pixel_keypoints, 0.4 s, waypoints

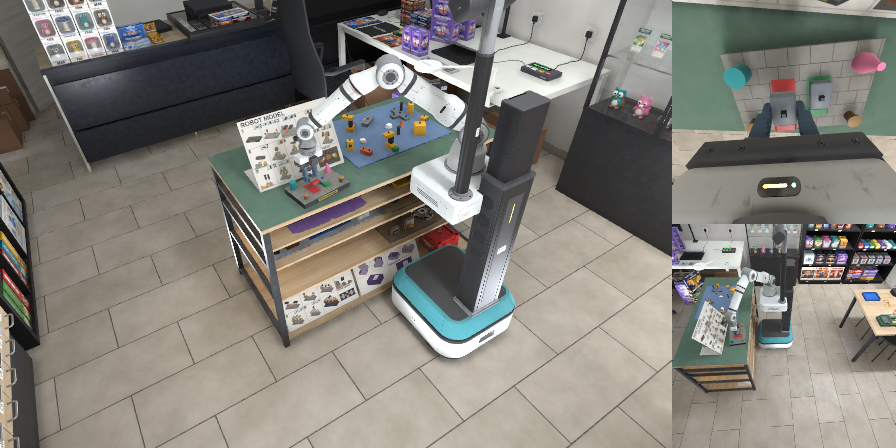R -106 -193 1823, 5 76 65, 78 -44 45, 33. Base. Camera 1120, -4 -76 -65

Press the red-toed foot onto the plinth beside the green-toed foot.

R471398507472436511476433503 B500500500
